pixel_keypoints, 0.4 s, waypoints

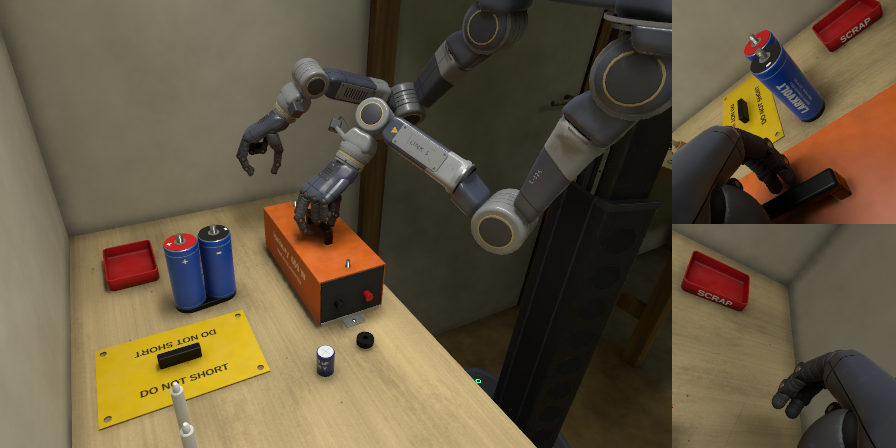R -173 -129 1076, -2 86 51, -100 0 -4, 38, tips 15 20 124, 24 73 125, 6 73 125, -10 40 66, -22 39 59. L -34 0 933, -3 86 51, 85 -25 47, 39, tips 15 -20 124, 24 -74 125, 6 -74 125, -10 -40 66, -21 -39 60. Base. Camera 611, 3 -86 -51

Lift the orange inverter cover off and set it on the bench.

R423343501439417501412416500t500500500i500500500m500500500r500500499l500500500 L483419501493494500471504503t500498500i500502500m500502500r500499499l500500500 B500500500
